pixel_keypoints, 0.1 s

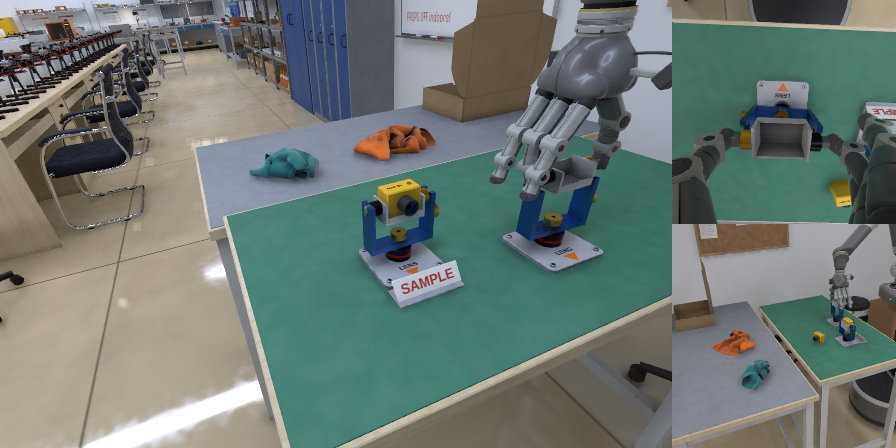R 343 -87 545, 8 85 52, -93 24 -26, 110, tips 0 -71 176, 30 96 176, 0 62 178, -30 94 177. Camera 384, -8 -85 -52

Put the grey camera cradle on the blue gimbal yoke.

R750290506755405499695426512t500515501i500500500m500480500r500500500
